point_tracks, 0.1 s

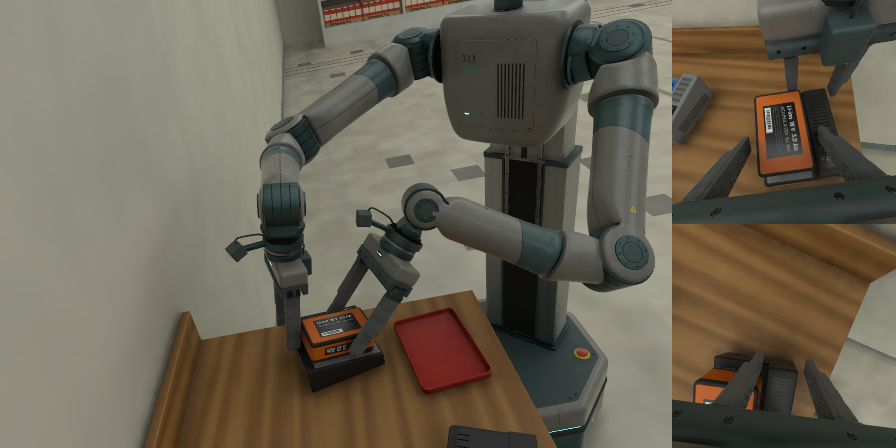R -90 199 925, 0 89 45, -34 -42 84, 63. L 18 186 885, -50 84 22, -34 -43 84, 103. Camera 684, -16 -85 -50
0: (284.3, 275.2, 0.871)
1: (293.1, 343.3, 0.890)
2: (281.6, 316.5, 0.960)
10: (379.8, 272.3, 0.858)
11: (333.5, 307.3, 0.937)
12: (357.9, 348.7, 0.833)

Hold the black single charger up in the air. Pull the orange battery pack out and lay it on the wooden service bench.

0: (284.7, 275.3, 0.871)
1: (293.5, 343.4, 0.890)
2: (282.0, 316.7, 0.960)
10: (379.8, 272.2, 0.858)
11: (333.4, 307.3, 0.936)
12: (357.8, 348.7, 0.833)
